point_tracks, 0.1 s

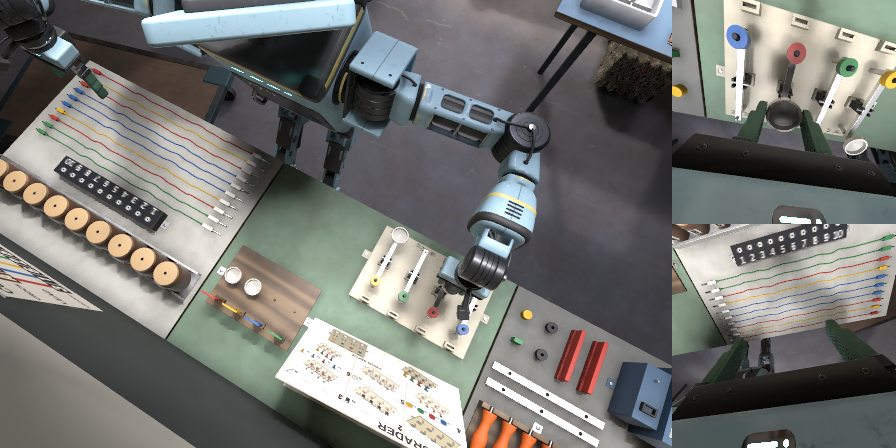R -572 -319 866, 0 31 95, -88 -45 15, 110. L 290 153 965, -1 32 95, -87 -47 15, 47. Base. Camera 1107, 0 -31 -95
0: (40.6, 39.7, 0.752)
1: (102.4, 92.2, 0.856)
2: (57.2, 69.1, 0.876)
10: (467.4, 275.3, 0.851)
11: (439.4, 277.7, 0.970)
12: (463.8, 290.9, 0.960)
base: (0.000, 0.000, 0.000)

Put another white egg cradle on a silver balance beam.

0: (41.0, 40.6, 0.754)
1: (102.8, 92.8, 0.858)
2: (57.7, 69.6, 0.878)
10: (492.4, 274.4, 0.855)
11: (463.5, 277.7, 0.973)
12: (484.5, 288.9, 0.964)
